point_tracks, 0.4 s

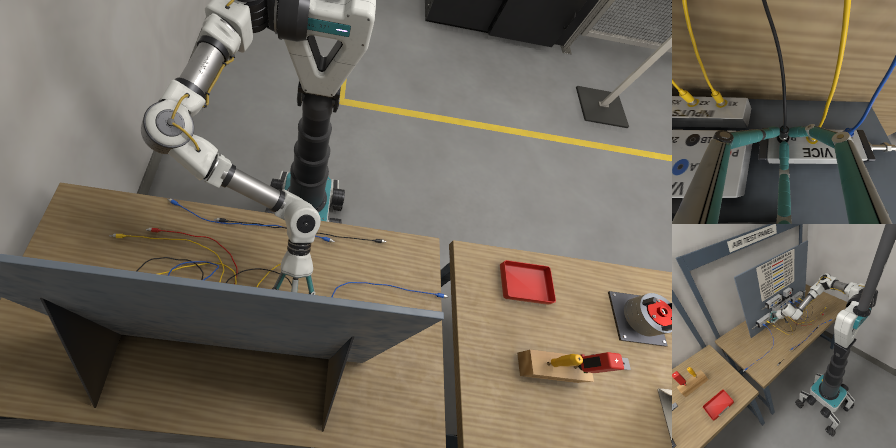R -122 260 1022, -13 94 32, 88 26 -39, 15, tips 0 -13 200, 11 7 199, -13 8 199. Base. Camera 1964, 13 -44 -89
0: (294.5, 279.2, 0.984)
1: (284.7, 316.1, 1.029)
2: (295.5, 320.7, 1.015)
3: (0.000, -0.013, 0.200)
4: (0.011, 0.007, 0.199)
5: (-0.013, 0.008, 0.199)
base: (0.000, 0.000, 0.000)

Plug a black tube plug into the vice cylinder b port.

0: (294.3, 279.5, 0.984)
1: (282.9, 315.8, 1.031)
2: (297.0, 321.8, 1.013)
3: (0.000, -0.018, 0.200)
4: (0.014, 0.009, 0.198)
5: (-0.019, 0.012, 0.199)
